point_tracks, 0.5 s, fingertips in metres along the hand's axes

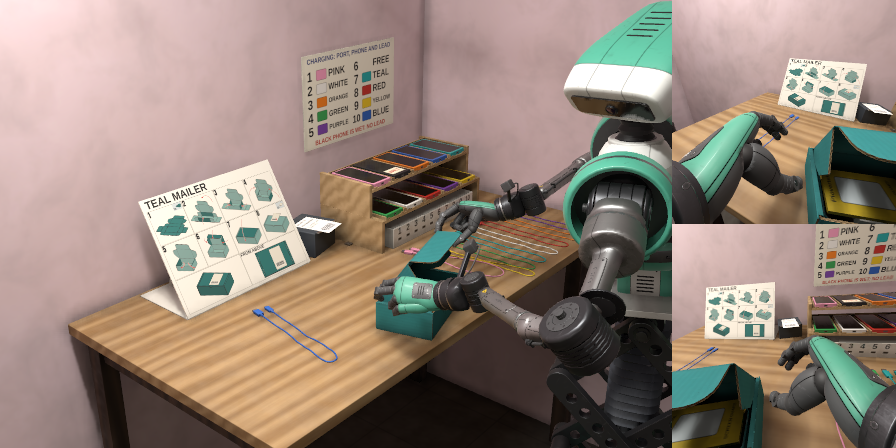R 278 29 1981, -65 76 -1, -60 -51 61, 41, tips 14 19 125, 24 75 125, 7 75 125, -10 41 66, -22 40 59. L 140 161 1716, -19 35 92, 96 25 10, 69, tips 15 -5 125, 24 -89 126, 7 -89 125, -10 -41 65, -22 -40 58. Base. Camera 921, -2 -93 -38
0: (478.6, 198.2, 1.983)
1: (455.6, 241.3, 1.963)
2: (438.6, 228.4, 2.000)
3 thumb: (0.014, 0.019, 0.125)
4 index: (0.024, 0.075, 0.125)
5 middle: (0.007, 0.075, 0.125)
6 ring: (-0.010, 0.041, 0.066)
7 little: (-0.022, 0.040, 0.059)
10: (415.8, 281.9, 1.606)
11: (419.6, 302.8, 1.721)
12: (380.2, 292.9, 1.712)
13 thumb: (0.015, -0.005, 0.125)
14 index: (0.024, -0.089, 0.126)
15 middle: (0.007, -0.089, 0.125)
16 ring: (-0.010, -0.041, 0.065)
17 little: (-0.022, -0.040, 0.058)
base: (0.000, 0.000, 0.000)

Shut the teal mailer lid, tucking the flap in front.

0: (453.6, 173.2, 1.956)
1: (444.3, 222.8, 1.951)
2: (422.5, 213.1, 1.975)
3 thumb: (0.015, 0.019, 0.124)
6 ring: (-0.010, 0.041, 0.065)
10: (389.3, 265.8, 1.623)
11: (404.2, 302.2, 1.714)
12: (364.5, 283.6, 1.735)
13 thumb: (0.015, -0.002, 0.125)
14 index: (0.024, -0.091, 0.125)
15 middle: (0.007, -0.092, 0.125)
16 ring: (-0.010, -0.040, 0.066)
17 little: (-0.021, -0.040, 0.059)
